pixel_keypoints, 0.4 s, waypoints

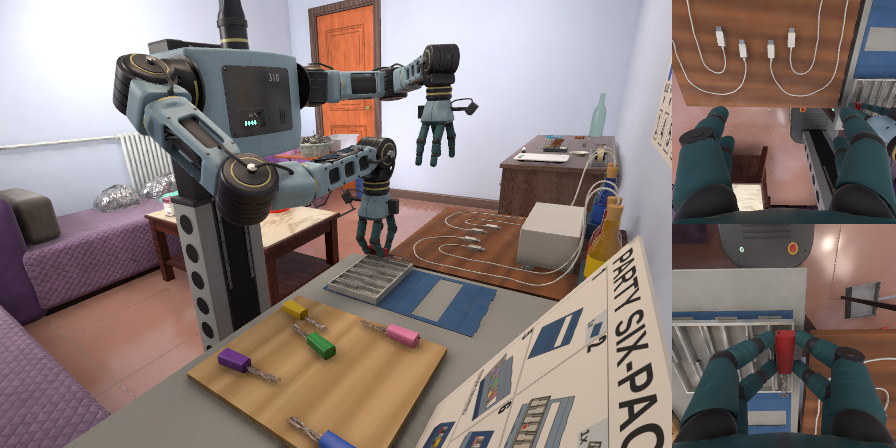R 95 56 833, 5 94 34, 58 -30 75, 16, tips 19 -15 131, 19 18 131, -19 16 131, -19 -14 131. L 251 -170 893, 5 94 34, -57 30 -76, 112, tips 19 66 131, 19 -66 131, -19 -66 131, -19 66 131. Base. Camera 1140, -5 -94 -34

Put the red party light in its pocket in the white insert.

R538467500537544506541539492t500507497i500487495m500490496r500510496 L601323500588404500607392500 B500500500
